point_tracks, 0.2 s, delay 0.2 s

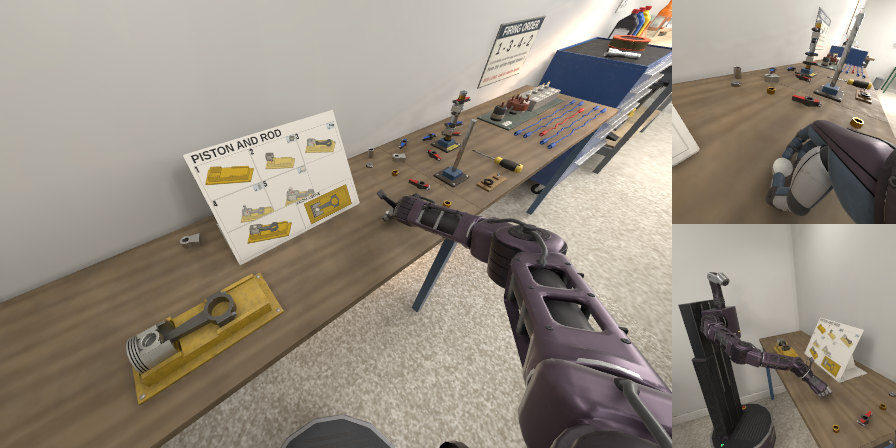R 170 -31 808, -38 35 86, 66 -54 52, 10, tips 15 23 91, 15 54 92, 5 37 58, -8 34 52, -18 33 47. Base. Camera 568, 0 -69 -72
0: (411.6, 197.0, 0.706)
1: (385.1, 215.9, 0.801)
2: (390.3, 211.0, 0.816)
3: (0.015, 0.023, 0.091)
4: (0.015, 0.054, 0.092)
5: (0.005, 0.037, 0.058)
6: (-0.008, 0.034, 0.052)
7: (-0.018, 0.033, 0.047)
base: (0.000, 0.000, 0.000)

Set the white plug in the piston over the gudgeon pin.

0: (412.1, 195.3, 0.701)
1: (386.2, 213.7, 0.798)
2: (389.7, 210.4, 0.808)
3: (0.015, 0.030, 0.087)
4: (0.017, 0.044, 0.088)
5: (0.005, 0.037, 0.054)
6: (-0.008, 0.033, 0.049)
7: (-0.018, 0.034, 0.043)
